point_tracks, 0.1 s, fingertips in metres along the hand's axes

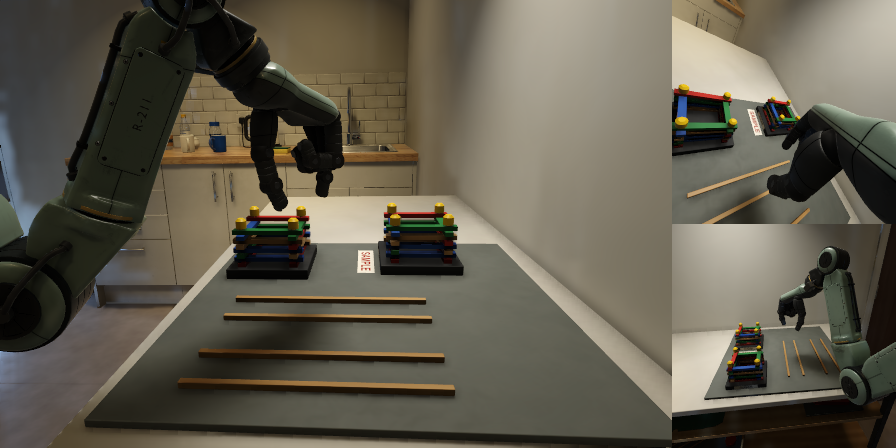R -46 -44 556, 10 95 31, 75 -27 60, 31, tips 20 22 148, 20 91 150, 8 53 90, -13 48 80. Base. Camera 284, -2 -96 -26
0: (288.8, 96.2, 0.519)
1: (284.8, 194.2, 0.541)
2: (315.4, 185.5, 0.572)
3 thumb: (0.020, 0.022, 0.148)
4 index: (0.020, 0.091, 0.150)
5 middle: (0.008, 0.053, 0.090)
6 ring: (-0.013, 0.048, 0.080)
base: (0.000, 0.000, 0.000)

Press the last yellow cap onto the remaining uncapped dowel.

0: (290.7, 96.3, 0.518)
1: (285.7, 194.6, 0.538)
2: (316.5, 186.3, 0.569)
5 middle: (0.008, 0.053, 0.089)
6 ring: (-0.013, 0.048, 0.079)
